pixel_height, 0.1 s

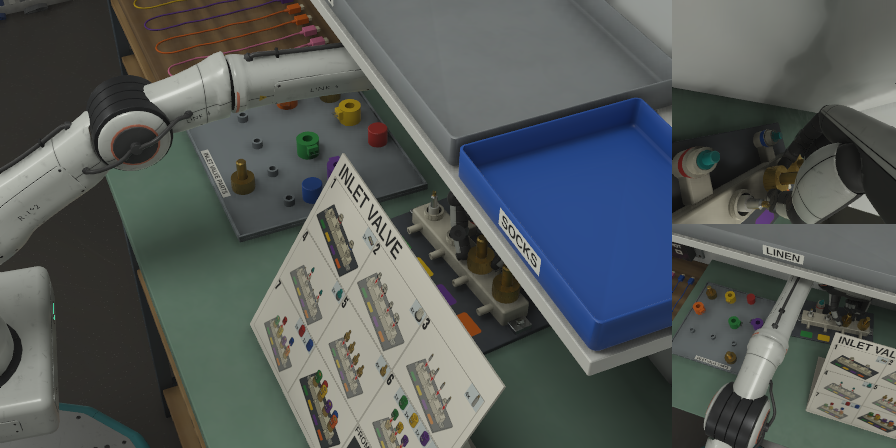R 180 1067 1097, -18 91 -39, 88 -3 -48, 16, tips 21 40 176, 22 91 178, 9 64 89, -14 60 80, -31 59 72. Base. Camera 1130, -2 68 74, 100 3 0

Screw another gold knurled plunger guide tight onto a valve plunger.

R482252063498496501486t501502500i500498499m500500500r500501499l501500500 B500500500
